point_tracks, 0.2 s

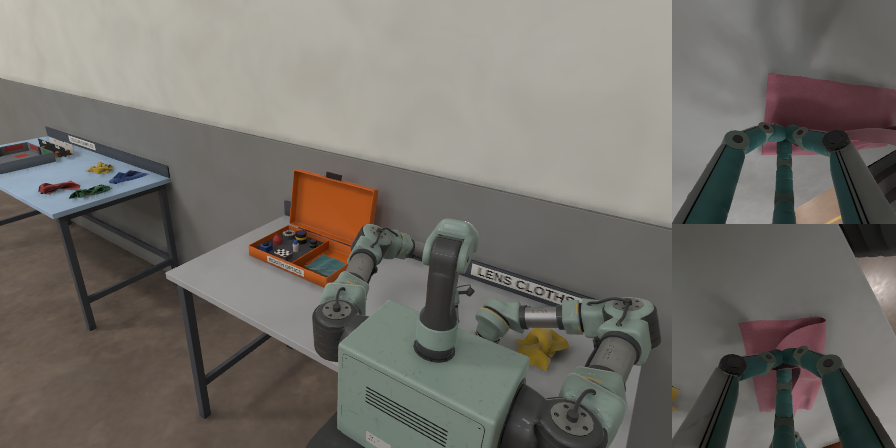R 364 422 1231, -11 82 56, -91 -31 27, 0, tips 0 -8 144, 6 1 144, -7 4 144. L 336 329 1425, -2 97 25, 71 19 -67, 0, tips 0 9 144, 7 -2 143, -6 -3 143. Base. Camera 966, 1 -90 -43
0: (480.7, 347.9, 1.163)
1: (471.5, 378.4, 1.228)
2: (464.2, 375.4, 1.234)
3: (0.000, -0.008, 0.144)
4: (0.006, 0.001, 0.144)
5: (-0.007, 0.004, 0.144)
10: (444.0, 291.7, 1.395)
11: (443.6, 327.9, 1.419)
12: (438.1, 325.7, 1.432)
13: (0.000, 0.009, 0.144)
14: (0.007, -0.002, 0.143)
15: (-0.006, -0.003, 0.143)
base: (0.000, 0.000, 0.000)

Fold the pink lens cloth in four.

0: (486.5, 351.2, 1.171)
1: (475.8, 381.4, 1.235)
2: (468.6, 378.3, 1.240)
3: (0.000, 0.002, 0.138)
4: (-0.009, -0.005, 0.134)
5: (0.009, -0.005, 0.134)
10: (449.3, 294.6, 1.404)
11: (447.7, 330.7, 1.426)
12: (442.2, 328.4, 1.440)
13: (0.000, -0.002, 0.138)
14: (-0.007, 0.004, 0.134)
15: (0.009, 0.005, 0.133)
